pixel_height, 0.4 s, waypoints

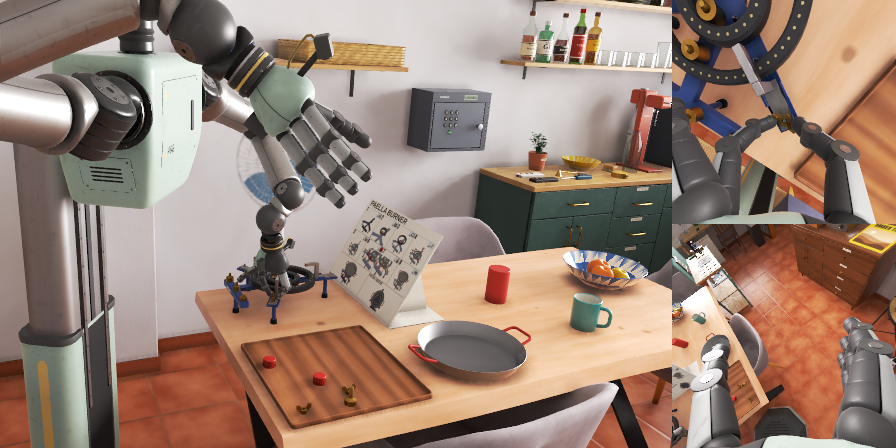R 31 148 760, 80 60 1, -13 19 -97, 126, tips 0 -75 145, 23 74 147, 0 74 147, -23 74 147. L -130 689 1573, 4 97 24, 81 11 -57, 16, tips 0 18 145, 23 -103 129, 0 -16 147, -23 -103 129. Base. Camera 789, 2 29 96, 100 -6 0

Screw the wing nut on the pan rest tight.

R353158641 L273285119500493498504t500502500i500500500m500498499r500500500 B500500500
